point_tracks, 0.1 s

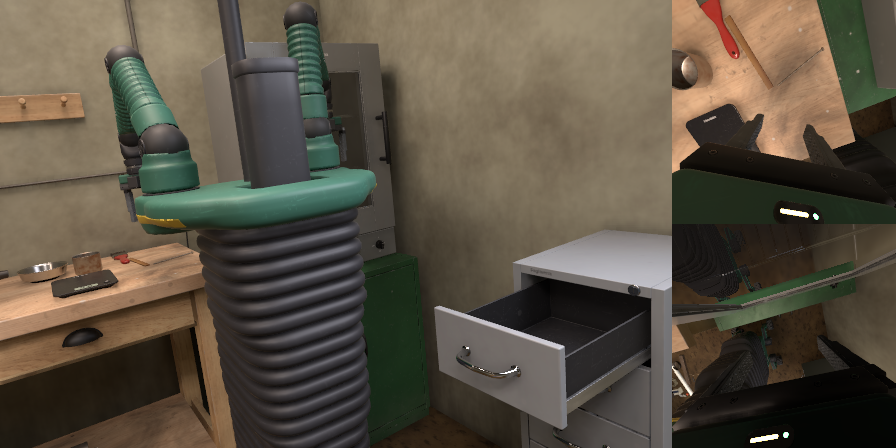R -24 -224 1647, 11 98 17, 86 -18 47, 110. L -623 -23 1545, 12 98 17, 99 -11 -8, 69. Base. Camera 480, -11 -98 -17
0: (324.1, 124.2, 1.627)
1: (311.7, 161.3, 1.617)
2: (343.9, 156.9, 1.678)
10: (138.0, 179.6, 1.524)
11: (158.0, 214.5, 1.541)
12: (132.0, 217.4, 1.548)
base: (0.000, 0.000, 0.000)

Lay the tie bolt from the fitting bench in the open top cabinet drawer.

0: (324.1, 124.3, 1.627)
1: (311.7, 161.4, 1.617)
2: (344.0, 157.0, 1.678)
10: (146.2, 186.7, 1.561)
11: (163.4, 221.3, 1.572)
12: (141.9, 223.0, 1.591)
